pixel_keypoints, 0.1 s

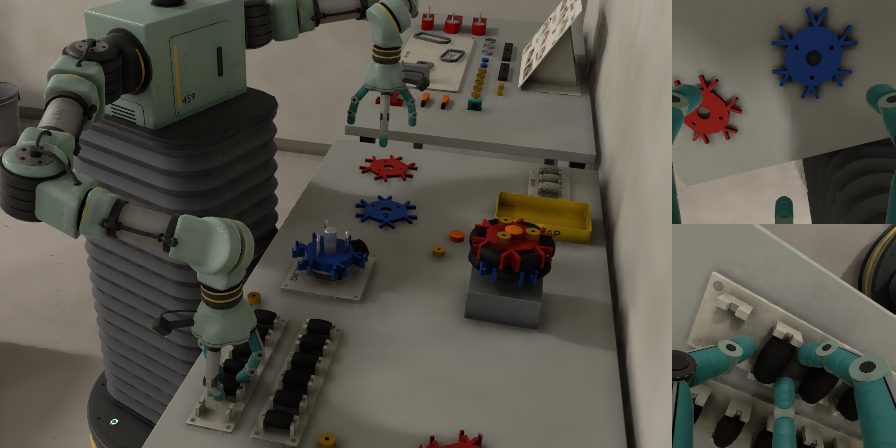R -167 236 1190, -2 87 50, 24 -48 84, 35, tips 0 -34 147, 18 11 147, -18 11 147. L 102 -214 1688, -3 87 49, -2 49 -87, 139, tips 0 78 147, 67 -39 146, -67 -39 147. Base. Camera 1651, 2 -87 -50

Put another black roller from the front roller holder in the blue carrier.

R388633500386742502398711498t500503501i499499500m501499500 L548275500546374502544334498t500500500i499500500m500500500 B500500500
